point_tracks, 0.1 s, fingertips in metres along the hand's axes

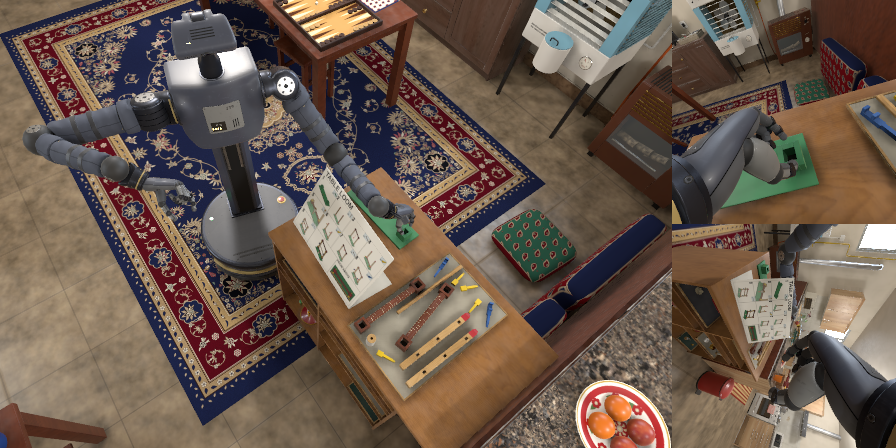R -465 -36 1308, 44 88 18, 82 -48 31, 30, tips 15 16 124, 15 78 125, 6 43 74, -10 40 66, -21 39 60. L 270 15 1646, 21 68 70, -70 61 -38, 22, tips 15 -21 124, 16 -72 125, 6 -43 74, -10 -40 66, -21 -39 59. Base. Camera 1499, 4 -50 -87
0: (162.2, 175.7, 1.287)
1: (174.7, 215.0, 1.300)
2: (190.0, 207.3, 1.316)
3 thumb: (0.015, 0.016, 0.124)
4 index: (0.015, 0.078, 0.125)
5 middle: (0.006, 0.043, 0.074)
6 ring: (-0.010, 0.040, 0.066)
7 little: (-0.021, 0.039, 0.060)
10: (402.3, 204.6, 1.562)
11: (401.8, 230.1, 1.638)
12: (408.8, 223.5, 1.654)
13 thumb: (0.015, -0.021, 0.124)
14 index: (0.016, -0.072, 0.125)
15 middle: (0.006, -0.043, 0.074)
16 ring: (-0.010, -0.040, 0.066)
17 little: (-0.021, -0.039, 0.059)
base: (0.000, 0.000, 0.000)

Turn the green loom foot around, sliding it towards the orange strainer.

0: (162.2, 175.6, 1.287)
1: (174.6, 215.0, 1.300)
2: (190.1, 207.2, 1.316)
3 thumb: (0.014, 0.015, 0.124)
6 ring: (-0.010, 0.040, 0.067)
7 little: (-0.021, 0.039, 0.059)
10: (404.1, 198.2, 1.548)
11: (405.4, 222.6, 1.629)
12: (408.7, 219.4, 1.637)
13 thumb: (0.019, -0.059, 0.110)
14 index: (0.021, -0.035, 0.110)
15 middle: (0.006, -0.043, 0.071)
16 ring: (-0.010, -0.040, 0.063)
17 little: (-0.020, -0.039, 0.056)
